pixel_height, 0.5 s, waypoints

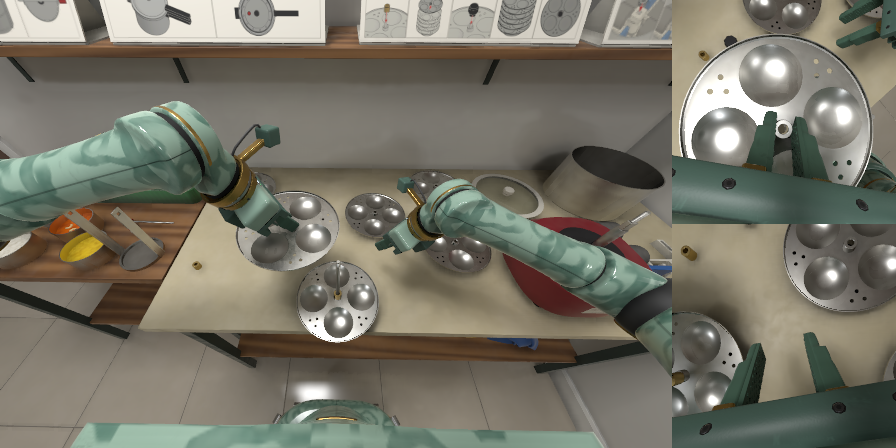R 124 438 318, -33 88 34, 76 3 65, 40. L -88 310 269, 37 88 30, 61 1 -79, 16. Base. Camera 542, 0 77 64, 100 0 0

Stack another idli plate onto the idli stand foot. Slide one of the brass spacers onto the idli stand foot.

R402217115492535492500 L337251229499528500484 B500500500
